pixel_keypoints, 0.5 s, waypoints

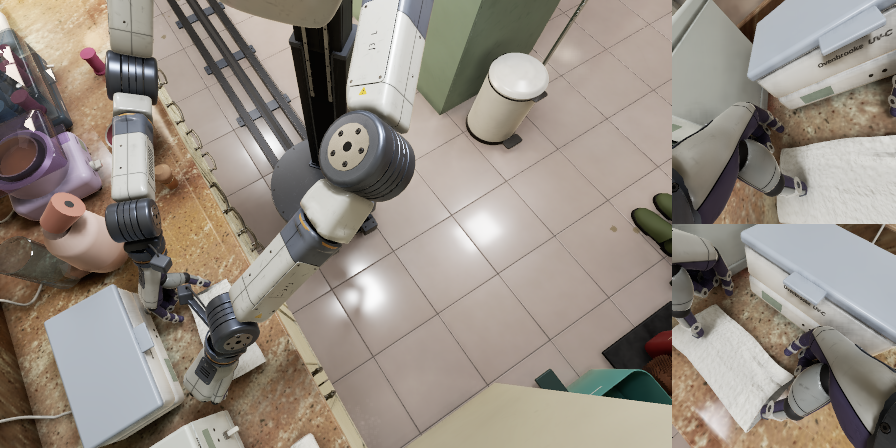R -303 160 788, 49 39 78, -59 81 -3, 52, tips 15 1 125, 15 93 126, 6 44 71, -10 40 62, -21 40 58. L -230 287 734, 2 35 94, 62 -74 26, 51, tips 15 0 125, 15 -91 126, 6 -42 72, -10 -40 62, -22 -40 56. Base. Camera 817, -3 -35 -94

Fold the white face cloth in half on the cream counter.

R296567432359582445332630428t500496499i500503499m500499503r500500504l500500501 L357707427393687440363740429t500503500i500495499m500499502r500500503l500500503 B500500500
